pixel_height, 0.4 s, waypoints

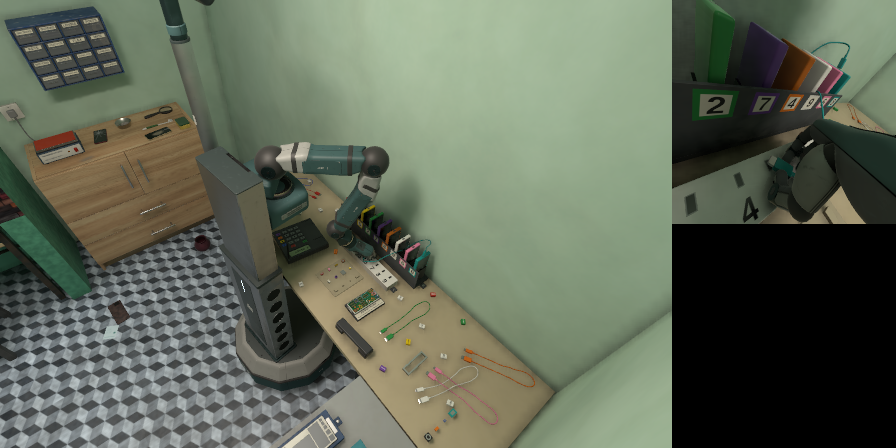R 144 1222 956, 9 97 21, 93 -1 -37, 4, tips 18 34 106, 18 61 107, 6 45 63. Base. Camera 1249, 1 73 69, 100 -1 0

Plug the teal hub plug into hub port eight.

R364256026526531485496t502516492i503484491m500500500 B500500500
